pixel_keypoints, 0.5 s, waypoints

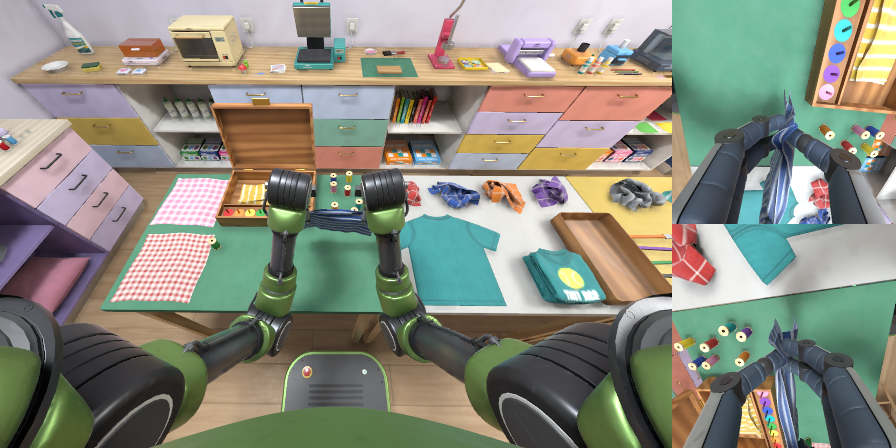R 93 -27 679, 0 46 89, -5 89 -46, 0, tips 0 -6 144, 12 5 146, -12 5 146. L -92 -27 680, 0 46 89, -4 -89 46, 0, tips 0 7 143, 12 -6 147, -12 -5 147. Base. Head 0 55. Camera 1533, 0 -57 -82

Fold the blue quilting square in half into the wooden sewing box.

R536445499530476499530485499t500530479i500475485m500474484 L462445497468476498468485498t500471481i500526485m500527485 B500500500 E500500
